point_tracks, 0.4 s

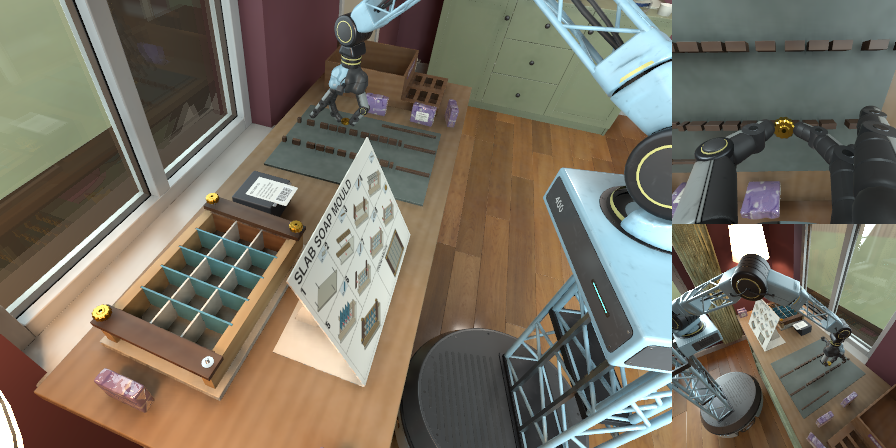R 33 -351 1240, -6 68 73, -92 -31 22, 24, tips 0 -25 176, 30 105 172, 0 22 178, -30 103 174. Base. Camera 726, 6 -69 -72
0: (348.1, 81.7, 1.153)
1: (351.2, 118.3, 1.235)
2: (338.9, 114.9, 1.245)
3: (0.000, -0.025, 0.176)
4: (0.030, 0.105, 0.172)
5: (0.000, 0.022, 0.178)
6: (-0.030, 0.103, 0.174)
base: (0.000, 0.000, 0.000)

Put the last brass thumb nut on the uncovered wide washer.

0: (342.6, 56.6, 1.066)
1: (344.6, 96.6, 1.152)
2: (335.2, 95.6, 1.153)
3: (0.000, -0.013, 0.172)
4: (0.030, 0.108, 0.170)
5: (0.000, 0.006, 0.171)
6: (-0.030, 0.108, 0.170)
